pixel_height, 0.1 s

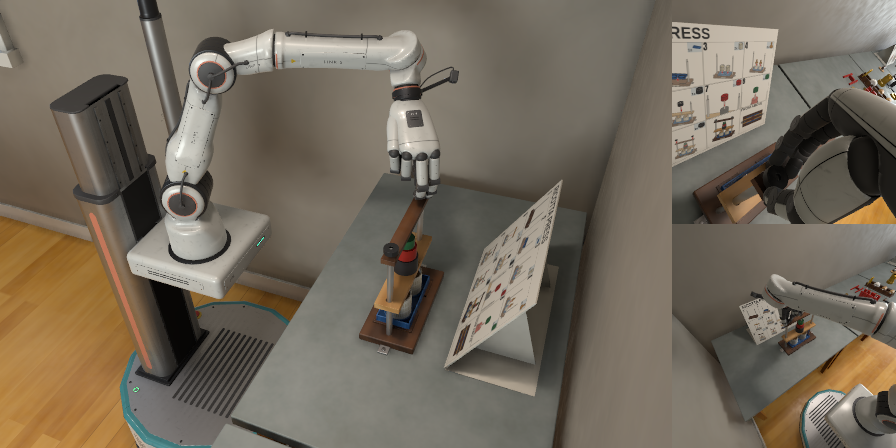R 162 769 1092, 1 100 0, 10 0 -100, 22, tips 21 45 176, 33 89 178, 8 86 177, -14 61 79, -31 59 72. Base. Camera 1055, -3 62 78, 100 4 0

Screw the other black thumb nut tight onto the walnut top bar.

R421185285500504501485t511523492i497487496m500492496r499500500l501500500 B500500500
